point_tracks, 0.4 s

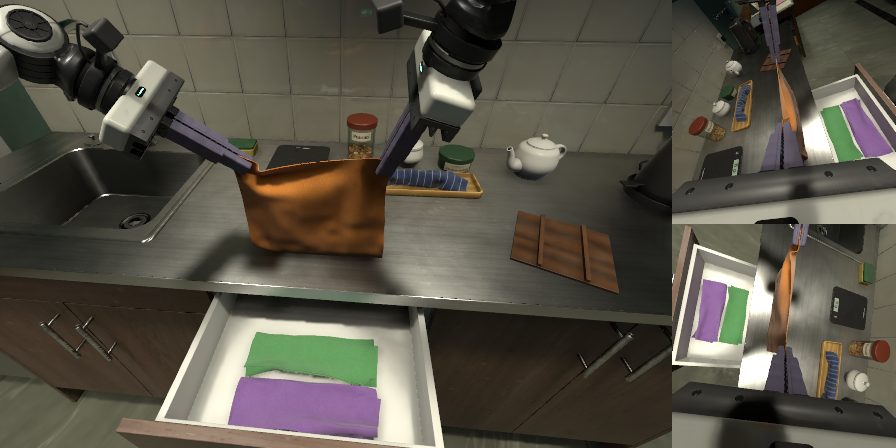R 75 -87 455, -26 50 82, 9 -84 54, 2. L -147 -96 475, 76 41 51, -8 84 -54, 2. Base. Head 5 40. Camera 1361, 0 -77 -64
0: (425.9, 98.0, 0.356)
1: (385.2, 170.7, 0.449)
2: (385.1, 159.9, 0.461)
10: (160.9, 117.2, 0.413)
11: (239.6, 167.2, 0.469)
12: (243.1, 157.0, 0.481)
base: (0.000, 0.000, 0.000)
head: (0.089, 0.698)

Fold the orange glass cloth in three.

0: (427.1, 123.8, 0.343)
1: (385.3, 196.8, 0.432)
2: (385.0, 184.5, 0.446)
10: (152.7, 139.9, 0.399)
11: (233.6, 191.5, 0.451)
12: (238.0, 179.9, 0.465)
head: (0.087, 0.698)
